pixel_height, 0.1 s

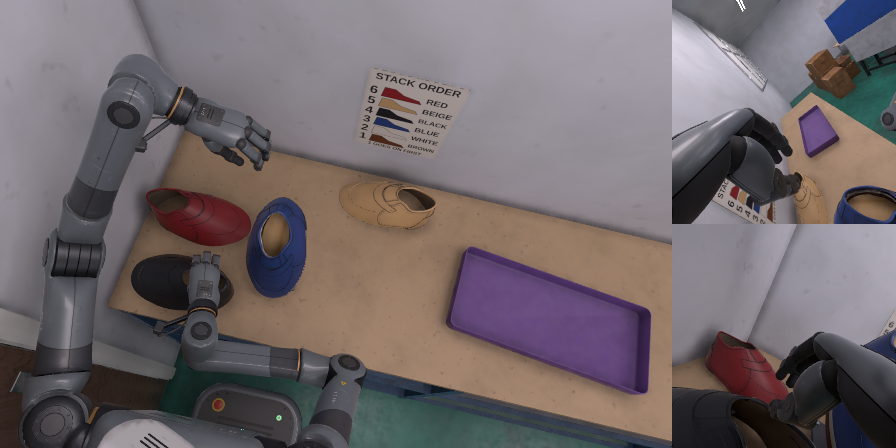R -255 1080 325, -21 84 50, 12 -49 87, 26, tips 17 26 124, 25 68 124, 6 68 124, -15 69 121. L -105 706 427, 35 94 -2, -91 35 22, 25, tips 17 -26 123, 25 -68 125, 6 -68 125, -14 -68 121. Camera 1221, 8 92 39, 100 -9 0

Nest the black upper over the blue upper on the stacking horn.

R200268115500499500491t500506500i500496500m500496500r501494500 L247159514500500500501t500500500i500500500r500500500
